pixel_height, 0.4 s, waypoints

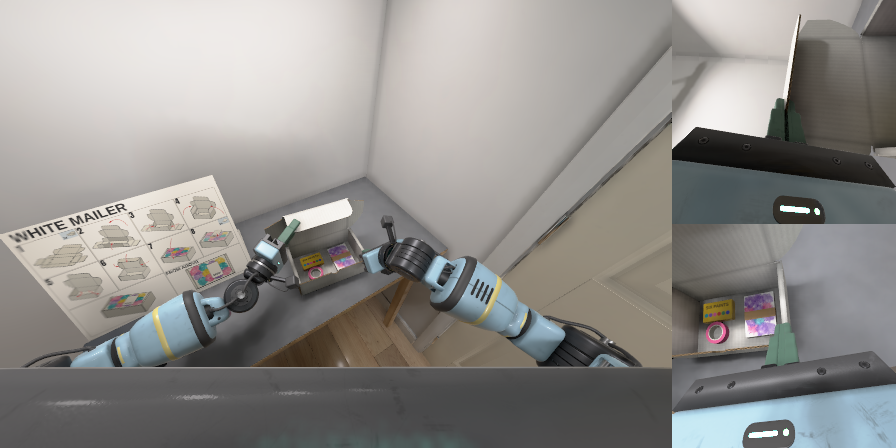R 91 538 384, -31 73 60, 89 0 46, 0. L -108 434 399, 47 -17 86, -11 96 24, 2. Base. Head 0 47. Camera 619, 0 73 68, 100 0 0

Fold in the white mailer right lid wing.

R367251086498497499530 L294221199460499482541 B500500500
